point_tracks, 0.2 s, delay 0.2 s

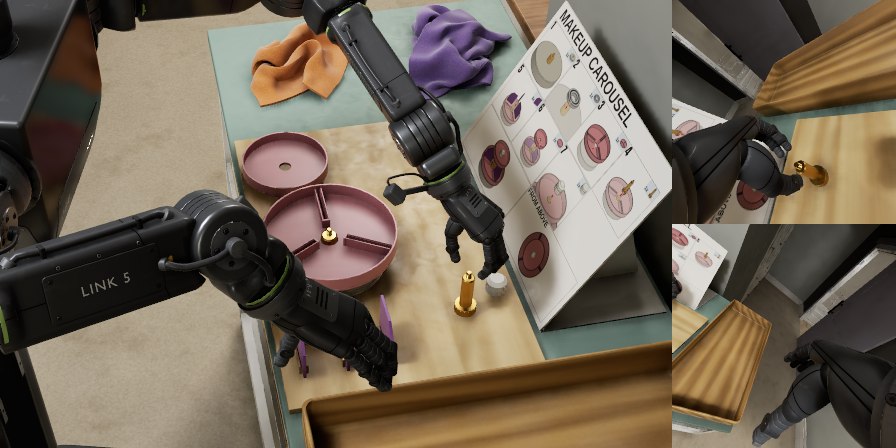R -2 131 1045, 0 71 70, 100 5 -5, 81, tips 13 -10 103, 18 89 104, 3 90 105, -11 90 102, -24 88 86. L 185 53 1508, 0 71 70, -83 -39 40, 32, tips 13 -17 105, 20 -62 105, 5 -61 106, -8 -34 55, -18 -33 50. Base. Camera 1205, 0 -71 -70
0: (332.3, 275.2, 0.960)
1: (279.9, 357.3, 1.048)
2: (385.2, 363.8, 1.042)
3: (0.013, -0.010, 0.103)
4: (0.018, 0.089, 0.104)
5: (0.003, 0.090, 0.105)
6: (-0.011, 0.090, 0.102)
7: (-0.024, 0.088, 0.086)
10: (477.6, 197.8, 1.424)
11: (453.3, 253.8, 1.519)
12: (486.3, 269.2, 1.498)
13: (0.013, -0.017, 0.105)
14: (0.020, -0.062, 0.105)
15: (0.005, -0.061, 0.106)
16: (-0.008, -0.034, 0.055)
17: (-0.018, -0.033, 0.050)
base: (0.000, 0.000, 0.000)

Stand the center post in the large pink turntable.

0: (332.2, 275.0, 0.961)
1: (279.9, 357.2, 1.048)
2: (385.2, 363.7, 1.042)
10: (475.3, 217.4, 1.448)
11: (451.5, 271.2, 1.543)
12: (483.6, 286.8, 1.522)
14: (0.020, -0.062, 0.106)
17: (-0.017, -0.032, 0.050)
